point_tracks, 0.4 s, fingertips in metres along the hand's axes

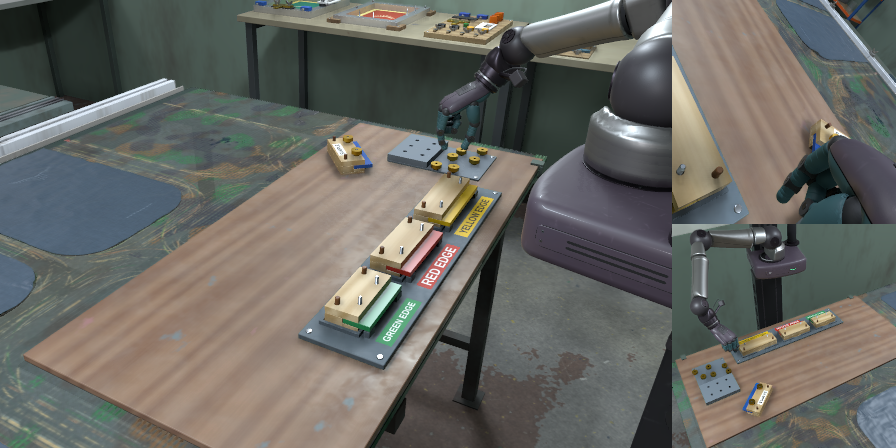R 257 -173 1334, -1 87 50, -100 3 -7, 16, tips 15 25 124, 16 69 125, 6 43 74, -10 40 66, -21 39 60. Base. Camera 602, 1 -87 -50
0: (460.0, 89.2, 1.274)
1: (461.8, 142.9, 1.335)
2: (445.3, 143.2, 1.333)
3 thumb: (0.015, 0.025, 0.124)
4 index: (0.016, 0.069, 0.125)
5 middle: (0.006, 0.043, 0.074)
6 ring: (-0.010, 0.040, 0.066)
7 little: (-0.021, 0.039, 0.060)
base: (0.000, 0.000, 0.000)

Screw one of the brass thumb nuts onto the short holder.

0: (461.0, 97.2, 1.329)
1: (462.4, 147.9, 1.393)
2: (447.0, 149.4, 1.384)
3 thumb: (0.014, 0.024, 0.124)
4 index: (0.015, 0.070, 0.125)
5 middle: (0.006, 0.043, 0.075)
7 little: (-0.021, 0.039, 0.059)
